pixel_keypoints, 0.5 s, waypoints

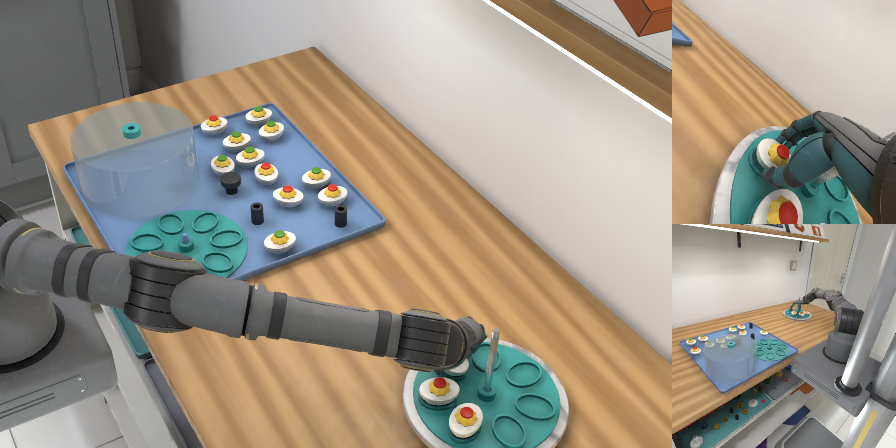R 166 189 1298, -5 59 81, 77 -49 40, 33, tips 13 15 105, 20 61 106, 6 60 106. Base. Camera 1021, 0 -77 -64

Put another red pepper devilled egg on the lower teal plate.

R629637503603715503628687502t500502500i500499500m500499499 B500500500
